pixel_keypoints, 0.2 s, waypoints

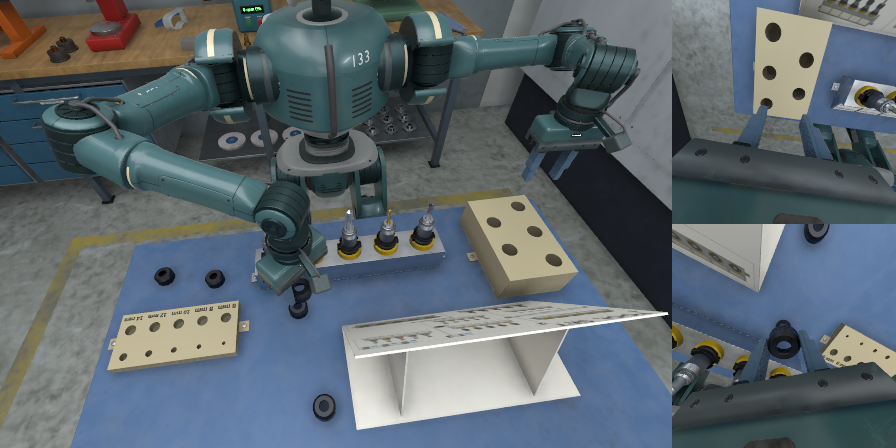R -66 117 602, 3 65 76, -67 57 -47, 41. L 411 -102 661, 3 64 77, -100 6 -1, 46. Base. Camera 690, -3 -64 -77

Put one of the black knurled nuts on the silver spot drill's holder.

R470491496484542496467570500 L735344500 B500500500
